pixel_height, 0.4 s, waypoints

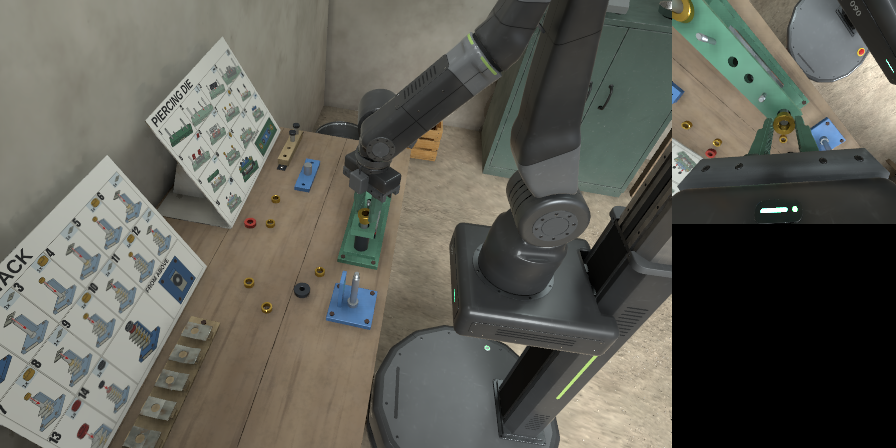R 102 644 697, 0 100 0, 67 0 -75, 31. Base. Camera 775, 4 70 71, 100 -6 0

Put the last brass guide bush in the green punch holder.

R365213122499490500491 B500500500
